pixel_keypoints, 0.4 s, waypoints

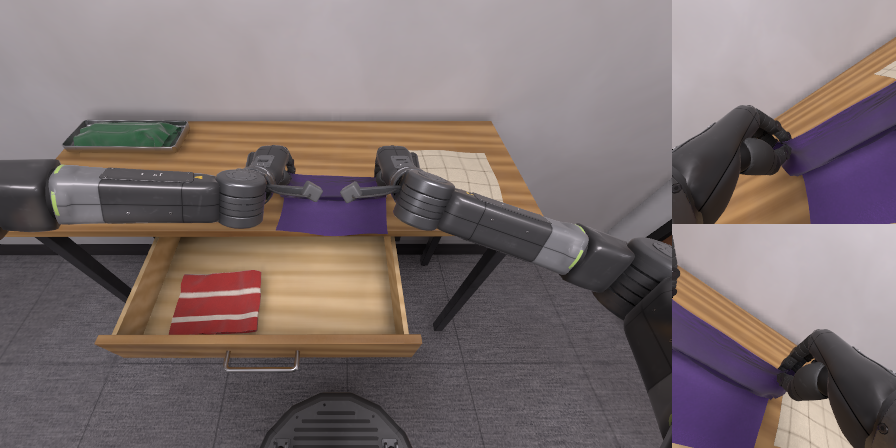R 92 -94 642, -8 22 97, -2 -98 22, 0, tips 13 48 122, 17 57 126, 4 54 125, -13 49 121, -27 52 110. L -106 -96 648, 8 22 97, -2 98 -22, 0, tips 16 -52 121, 24 -57 126, 3 -52 124, -13 -49 121, -28 -51 110. Base. Head 0 50. Camera 1379, 0 -61 -79

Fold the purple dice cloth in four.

R557451504541471510541457505t506523488i503482493m501493496r500501500 L433449505450469511451455506t503482490i495518492m501505497r500499500l500499500
